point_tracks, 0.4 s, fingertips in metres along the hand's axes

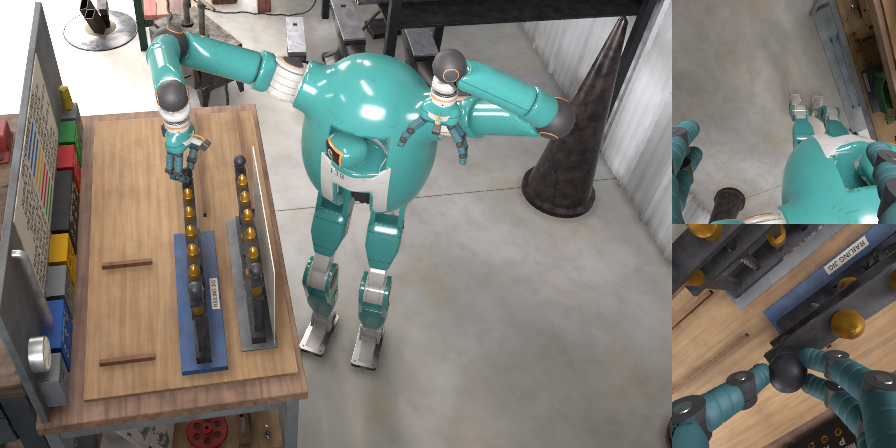R -367 -131 1859, -1 66 75, -40 69 -61, 20, tips 0 -17 144, 12 19 146, -12 20 146. L 227 -176 1774, -6 68 74, -96 -24 15, 126, tips 0 75 145, 12 -74 147, -12 -74 147. Base. Camera 2446, 6 -68 -73
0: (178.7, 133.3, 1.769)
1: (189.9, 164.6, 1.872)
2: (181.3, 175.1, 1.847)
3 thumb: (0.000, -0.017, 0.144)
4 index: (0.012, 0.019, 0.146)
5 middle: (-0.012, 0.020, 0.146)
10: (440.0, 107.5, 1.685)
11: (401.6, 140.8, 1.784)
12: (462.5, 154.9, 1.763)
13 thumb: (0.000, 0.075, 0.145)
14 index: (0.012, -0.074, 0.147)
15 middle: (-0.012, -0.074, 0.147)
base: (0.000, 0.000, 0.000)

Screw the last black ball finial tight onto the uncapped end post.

0: (179.4, 132.1, 1.772)
1: (190.9, 169.4, 1.861)
2: (180.8, 171.3, 1.856)
3 thumb: (0.000, 0.022, 0.117)
4 index: (0.012, -0.015, 0.128)
5 middle: (-0.012, -0.017, 0.127)
10: (440.0, 107.6, 1.686)
11: (401.6, 140.9, 1.785)
12: (462.5, 155.0, 1.763)
